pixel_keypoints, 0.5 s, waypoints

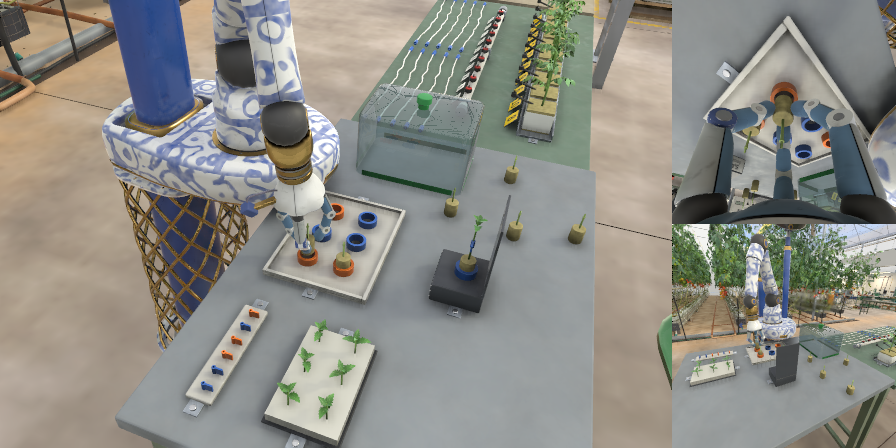R -52 26 986, 10 72 68, 6 -69 72, 22, tips 0 -20 146, 16 8 146, -17 9 146. Base. Camera 719, 3 -76 -65

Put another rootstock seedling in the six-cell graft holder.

R460450505469531510471516499t500503500i497498499m502498499 B501500500
